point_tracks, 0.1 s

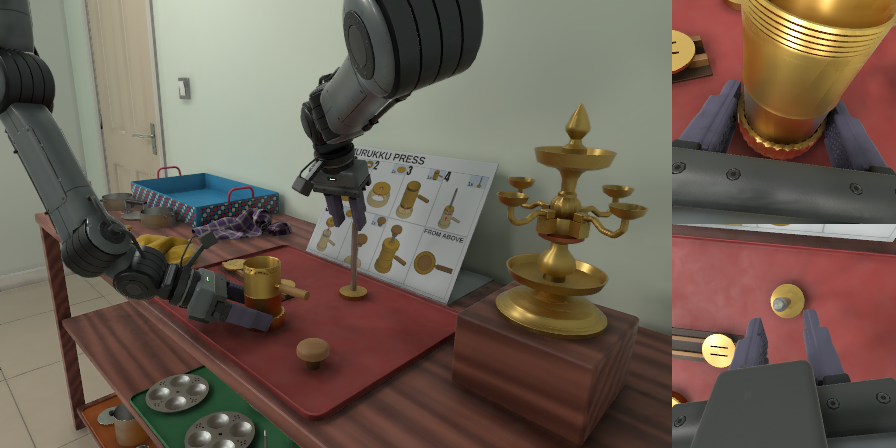R 25 -8 861, 19 78 59, 86 15 -48, 35. L -132 153 807, 87 35 34, 25 27 -93, 73. Base. Camera 401, 1 -96 -28
0: (336.3, 164.2, 0.789)
1: (335.9, 216.8, 0.874)
2: (361.5, 221.1, 0.847)
10: (193.6, 288.8, 0.767)
11: (262.8, 322.2, 0.764)
12: (257.7, 298.4, 0.850)
base: (0.000, 0.000, 0.000)

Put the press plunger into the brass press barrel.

0: (341.9, 173.0, 0.810)
1: (347.1, 224.6, 0.888)
2: (359.9, 226.8, 0.874)
10: (193.8, 289.0, 0.766)
11: (262.7, 321.0, 0.768)
12: (258.2, 299.7, 0.845)
